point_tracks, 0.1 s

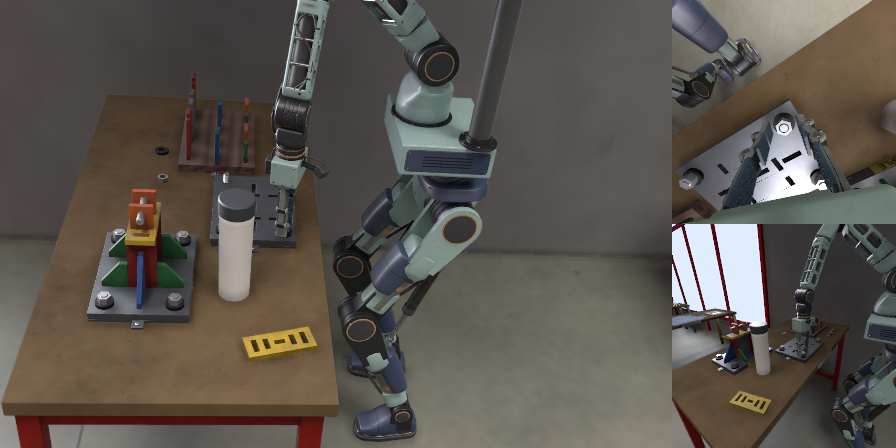R -119 -5 1827, -10 82 57, -21 54 -82, 43. Base. Camera 1839, 10 -82 -56
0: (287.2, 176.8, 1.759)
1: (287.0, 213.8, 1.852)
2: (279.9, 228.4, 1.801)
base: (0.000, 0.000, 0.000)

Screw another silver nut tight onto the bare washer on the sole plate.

0: (287.2, 176.8, 1.759)
1: (285.4, 217.2, 1.840)
2: (281.7, 224.8, 1.813)
